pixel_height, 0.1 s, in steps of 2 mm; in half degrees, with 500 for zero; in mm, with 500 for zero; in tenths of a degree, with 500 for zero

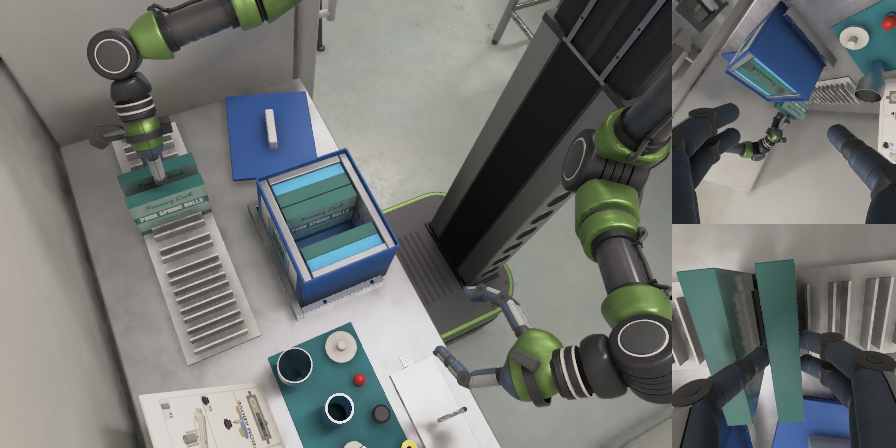R -261 855 530, -3 100 -1, -42 0 91, 21, tips 0 -19 145, 12 19 147, -12 19 147. L 237 700 202, -57 56 59, -47 36 -80, 74, tips 0 46 146, 12 -45 147, -12 -45 147. Base. Camera 1823, 8 89 45, 100 -9 0

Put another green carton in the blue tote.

R155166488500500500485t500513495i500487496m500488496 L460324562500500500501t500500500i500500500m500500500 B500500500
